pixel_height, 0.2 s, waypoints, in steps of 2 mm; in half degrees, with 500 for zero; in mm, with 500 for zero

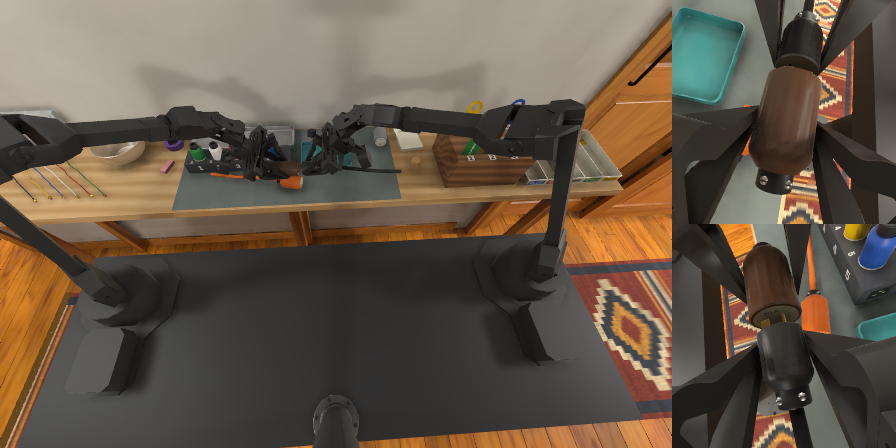R -73 547 488, -65 76 -7, -3 7 100, 33. L -135 552 485, 64 76 4, 4 1 -100, 41. Camera 1490, 0 86 50, 100 0 0

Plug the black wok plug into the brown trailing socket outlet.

R307168472499500500490 L285170469500500500490
